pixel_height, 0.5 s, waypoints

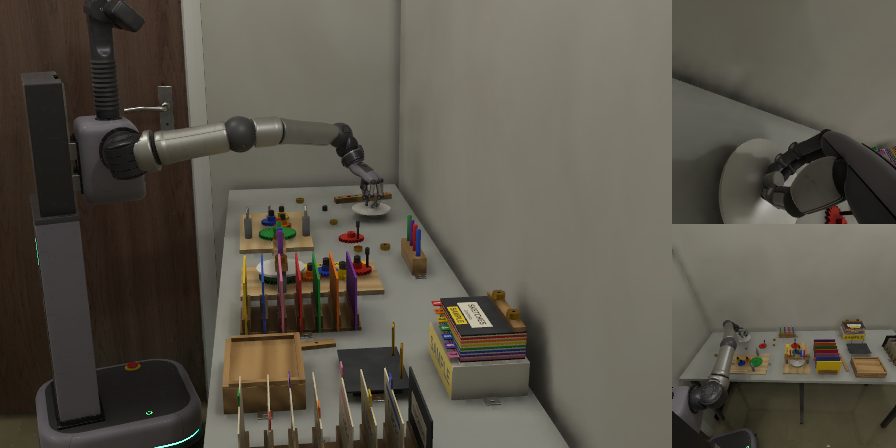R 90 610 2109, 0 100 0, 79 0 -62, 10, tips 13 26 105, 20 48 106, 5 50 105, -8 34 50. Base. Camera 655, 0 30 95, 100 1 0

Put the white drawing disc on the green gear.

R369196063500500500490t501515495i498492497m500493497r500501498 B500500500
